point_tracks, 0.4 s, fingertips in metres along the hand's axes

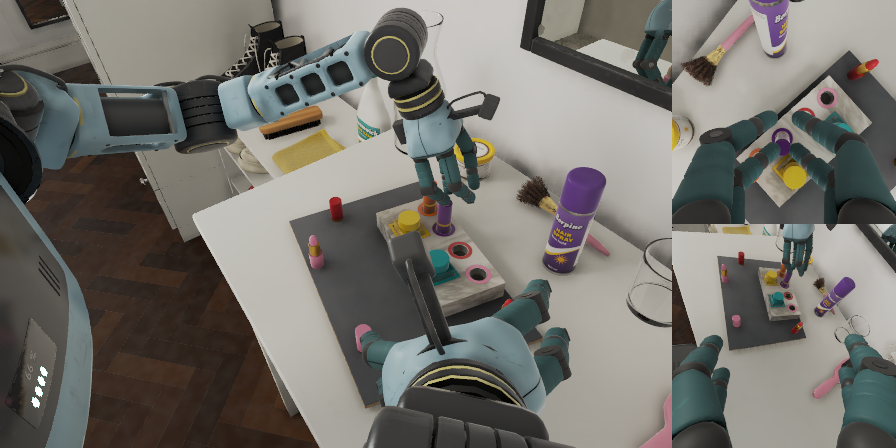R 93 88 361, 24 -4 97, 91 -34 -24, 112, tips 19 -66 131, 19 66 131, -19 66 131, -19 -66 131. L 172 -49 679, 45 74 49, -39 66 -64, 12, tips 19 15 131, 19 -14 131, -19 -11 131, -19 13 131. Camera 572, -10 -72 -69
0: (461.1, 405.0, 0.244)
1: (377.0, 364.3, 0.377)
2: (548.2, 314.6, 0.345)
3 thumb: (0.019, -0.066, 0.131)
4 index: (0.019, 0.066, 0.131)
5 middle: (-0.019, 0.066, 0.131)
6 ring: (-0.019, -0.066, 0.131)
10: (426.2, 115.6, 0.620)
11: (454.3, 195.4, 0.669)
12: (459.6, 181.2, 0.690)
13 thumb: (0.019, 0.015, 0.131)
14 index: (0.019, -0.014, 0.131)
15 middle: (-0.019, -0.011, 0.131)
16 ring: (-0.019, 0.013, 0.131)

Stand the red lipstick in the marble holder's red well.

0: (459.5, 406.2, 0.244)
1: (375.9, 364.9, 0.376)
2: (547.2, 315.2, 0.345)
10: (448.5, 140.4, 0.569)
11: (479.1, 228.1, 0.612)
12: (485.1, 203.2, 0.644)
13 thumb: (0.019, 0.023, 0.131)
14 index: (0.019, -0.023, 0.131)
15 middle: (-0.019, -0.021, 0.131)
16 ring: (-0.019, 0.021, 0.131)
